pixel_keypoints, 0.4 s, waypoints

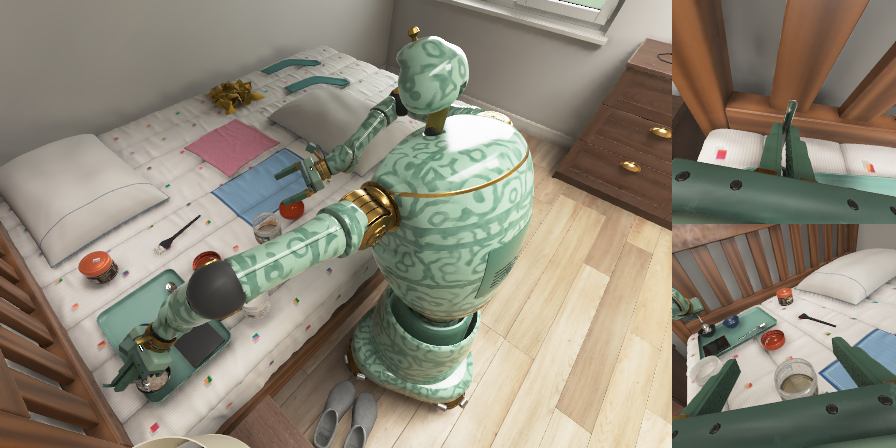R -165 -110 1021, -90 43 3, -32 -72 61, 110. L -486 358 744, -65 76 2, -67 -58 47, 7. Base. Camera 923, 2 -65 -76

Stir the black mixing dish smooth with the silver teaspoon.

R481421500 L311680480295747494301753503
